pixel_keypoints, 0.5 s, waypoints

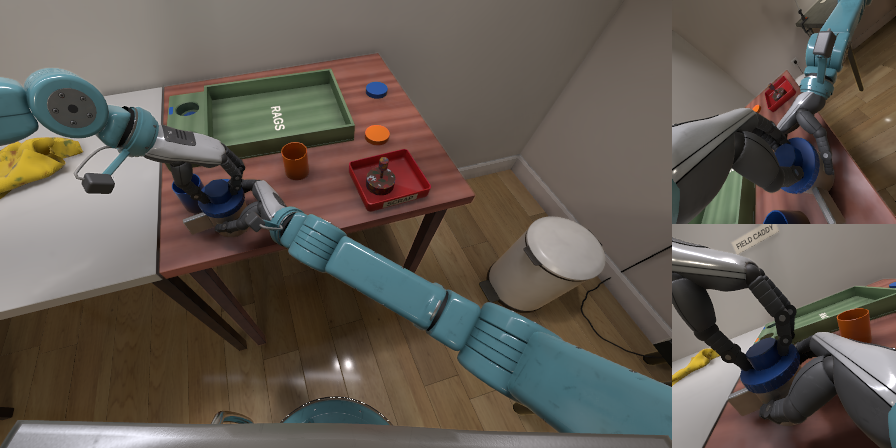R -204 -26 578, -90 20 39, 5 -83 55, 62, tips 15 9 124, 21 84 125, 4 86 125. L -203 -55 528, 0 55 84, -91 35 -23, 32, tips 18 -25 124, 20 -71 124, 4 -71 125. Camera 512, 0 -55 -84

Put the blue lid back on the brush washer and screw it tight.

R444455500387500507395456493t504548486i500470495m501482496 L355374513372451527392457495t500464485i500521494m501513496
